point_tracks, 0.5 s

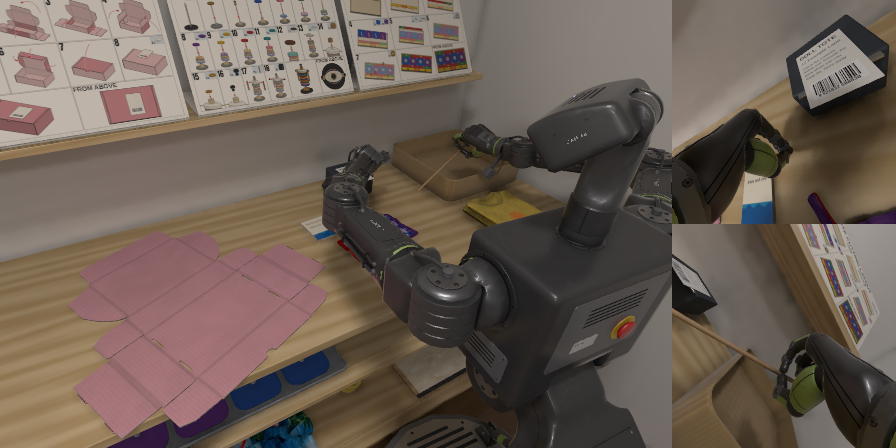R 390 -237 1323, -20 12 97, -63 -77 -3, 0, tips 20 36 107, 21 52 108, 7 45 63, -10 42 56, -22 42 51. L 9 -56 1284, -5 83 55, 72 41 -56, 0, tips 12 -44 121, 19 -48 125, 7 -49 125, -10 -42 60, -22 -40 54. Base. Camera 1466, 2 -82 -57
0: (479.3, 135.1, 1.207)
1: (460.9, 150.0, 1.324)
2: (457.0, 145.0, 1.323)
3: (0.020, 0.036, 0.107)
4: (0.021, 0.052, 0.108)
5: (0.007, 0.045, 0.063)
6: (-0.010, 0.042, 0.056)
7: (-0.022, 0.042, 0.051)
10: (340.2, 169.1, 1.218)
11: (340.4, 205.9, 1.279)
12: (335.6, 203.4, 1.290)
13: (0.012, -0.044, 0.121)
14: (0.019, -0.048, 0.125)
15: (0.007, -0.049, 0.125)
16: (-0.010, -0.042, 0.060)
17: (-0.022, -0.040, 0.054)
base: (0.000, 0.000, 0.000)

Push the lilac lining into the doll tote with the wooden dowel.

0: (479.3, 135.1, 1.206)
1: (460.9, 150.0, 1.323)
2: (457.0, 145.0, 1.323)
3: (0.022, 0.045, 0.102)
4: (0.021, 0.044, 0.103)
6: (-0.010, 0.043, 0.056)
10: (360.5, 175.0, 1.183)
11: (357.0, 214.0, 1.235)
12: (351.8, 211.3, 1.246)
13: (0.014, -0.041, 0.121)
14: (0.026, -0.051, 0.126)
15: (0.005, -0.051, 0.126)
16: (-0.010, -0.043, 0.056)
17: (-0.022, -0.042, 0.050)
